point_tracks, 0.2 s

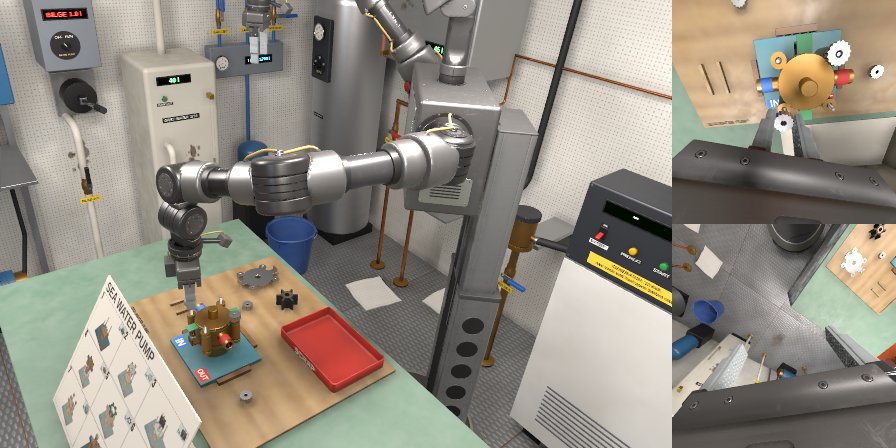R -221 -490 1522, -6 86 51, -9 50 -86, 110. L -320 166 1161, -7 86 51, 30 51 -81, 24. Base. Camera 909, 7 -86 -51
0: (257.9, 8.9, 1.462)
1: (263.0, 48.3, 1.578)
2: (253.2, 58.5, 1.467)
10: (185.3, 253.3, 1.100)
11: (190.4, 304.8, 1.143)
12: (188.8, 292.3, 1.179)
base: (0.000, 0.000, 0.000)

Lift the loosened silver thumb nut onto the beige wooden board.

0: (258.2, 8.7, 1.462)
1: (263.2, 48.1, 1.578)
2: (253.5, 58.2, 1.466)
10: (191.0, 243.2, 1.096)
11: (193.3, 291.9, 1.149)
12: (196.9, 286.2, 1.166)
